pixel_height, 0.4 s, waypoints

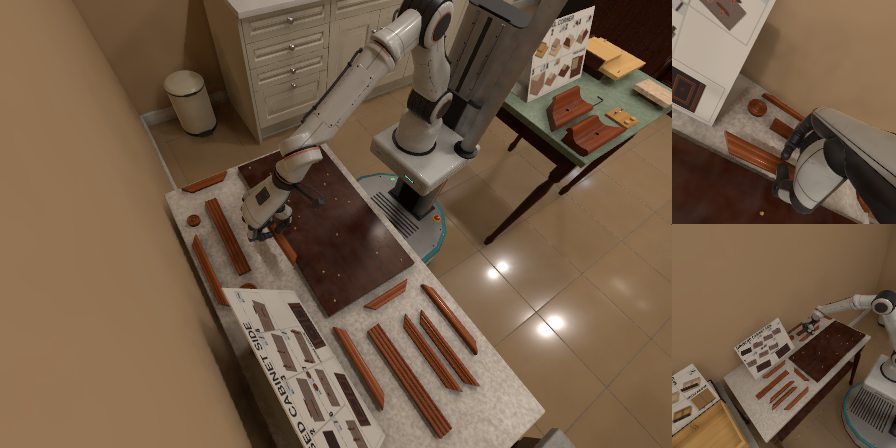R -125 800 440, 10 99 5, -88 11 -46, 0, tips 24 51 154, 26 80 157, 9 62 90, -14 59 81, -31 59 73. Base. Camera 873, 6 86 51, 100 -7 0

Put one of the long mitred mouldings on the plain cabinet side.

R303243071500503498500t502508496i501491495m500502498r499502498l500501499 B500500500
